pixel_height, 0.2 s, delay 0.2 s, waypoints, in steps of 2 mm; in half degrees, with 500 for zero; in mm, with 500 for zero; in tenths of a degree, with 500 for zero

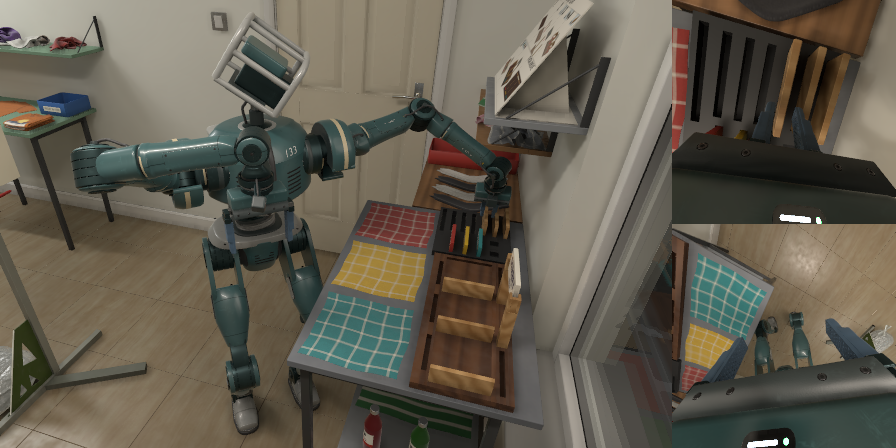R -147 528 790, 0 100 0, -91 0 -41, 110. L 540 781 1362, 11 94 32, 96 -1 -28, 25. Base. Camera 1629, 1 52 85, 100 -2 0

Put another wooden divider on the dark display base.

R260240550 L485216410 B500500499
